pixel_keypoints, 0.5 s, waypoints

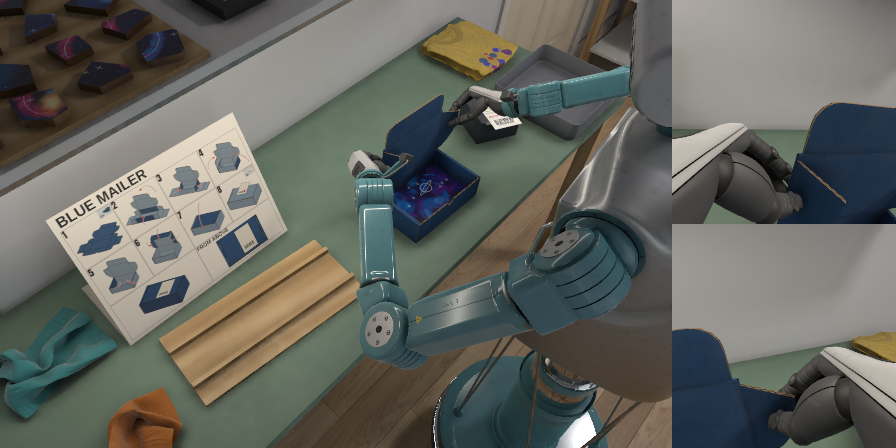R 274 -244 1407, -71 56 42, -25 -76 59, 0, tips 14 42 124, 21 52 125, 5 55 126. L 103 -128 1307, 53 -5 85, 74 52 -43, 5, tips 14 -36 124, 21 -56 126, 4 -57 125. Base. Camera 1856, 1 -63 -77

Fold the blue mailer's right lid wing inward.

R659321476614363488614350492t507529485i498480489m499486493 L518410501549416502542409500t501499499i500502499m500502499 B500500500
